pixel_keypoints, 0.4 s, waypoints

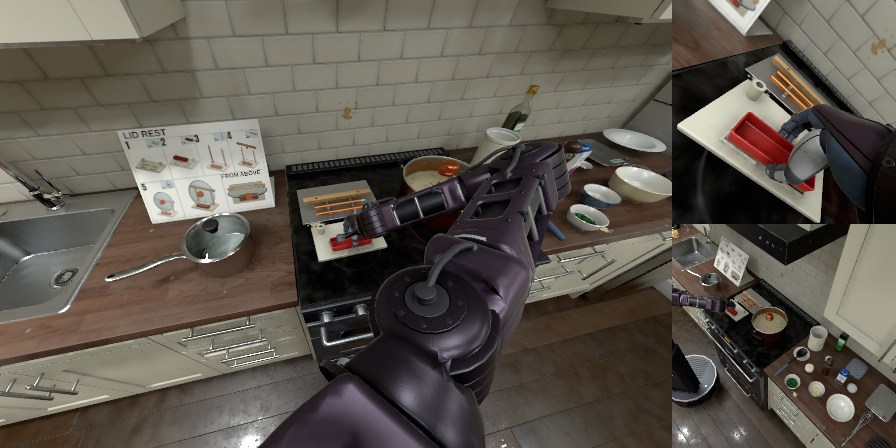R 46 45 684, -3 67 74, -25 -72 65, 35, tips 12 15 104, 20 63 105, 5 63 105, -8 36 47, -18 35 43. Base. Camera 577, 0 -67 -74

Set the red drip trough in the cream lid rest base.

R518481509516530513512515500t500514497i500492499m500494498r500500500l500500500 B501500500
